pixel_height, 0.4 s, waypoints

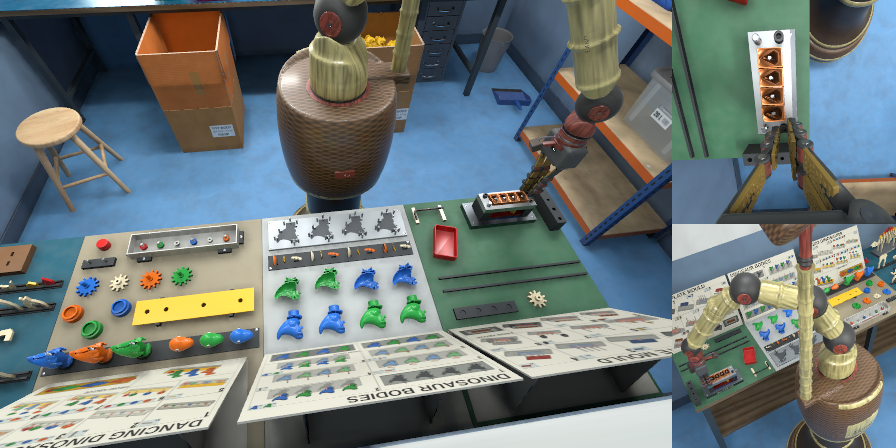R 566 705 611, -1 100 -1, -13 1 99, 11. Base. Camera 800, 2 83 56, 100 -2 0

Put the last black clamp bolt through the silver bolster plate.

R531188092499500501515 B500500500
